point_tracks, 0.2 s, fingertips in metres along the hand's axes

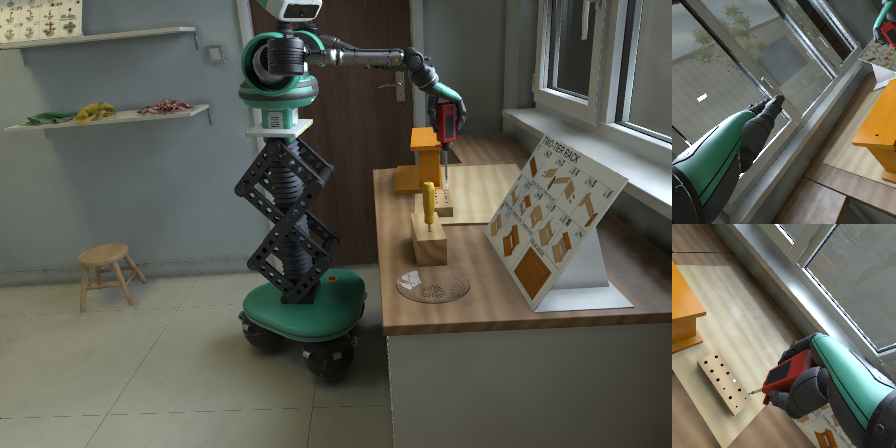R 308 -277 1421, 7 92 39, 96 -17 23, 35, tips 15 23 124, 22 73 126, 5 73 125, -13 74 121, -27 69 110. L 320 -595 2059, 54 83 -12, -46 42 78, 29, tips 55 -104 74, 27 -144 97, 4 -153 102, -18 -145 97, -40 -123 85. Base. Camera 1291, -9 -93 -36
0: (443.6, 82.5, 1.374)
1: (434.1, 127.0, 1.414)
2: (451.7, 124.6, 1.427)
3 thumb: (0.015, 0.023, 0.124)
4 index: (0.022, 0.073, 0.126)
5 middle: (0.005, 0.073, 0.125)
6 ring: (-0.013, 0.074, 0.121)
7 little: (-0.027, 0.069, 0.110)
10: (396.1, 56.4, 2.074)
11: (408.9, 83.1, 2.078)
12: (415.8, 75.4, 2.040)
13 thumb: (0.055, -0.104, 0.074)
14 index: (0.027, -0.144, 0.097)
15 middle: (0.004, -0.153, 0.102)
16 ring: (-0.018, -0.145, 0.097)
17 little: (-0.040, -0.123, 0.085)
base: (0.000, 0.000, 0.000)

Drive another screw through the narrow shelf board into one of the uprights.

0: (438.5, 71.9, 1.403)
1: (431.4, 115.4, 1.445)
2: (444.1, 113.8, 1.454)
3 thumb: (0.018, 0.070, 0.102)
4 index: (0.020, 0.044, 0.116)
5 middle: (0.005, 0.056, 0.119)
6 ring: (-0.012, 0.065, 0.120)
10: (395.9, 56.5, 2.075)
11: (408.7, 83.1, 2.079)
12: (415.7, 75.4, 2.040)
13 thumb: (0.056, -0.105, 0.074)
14 index: (0.026, -0.144, 0.097)
16 ring: (-0.018, -0.145, 0.098)
17 little: (-0.040, -0.122, 0.086)
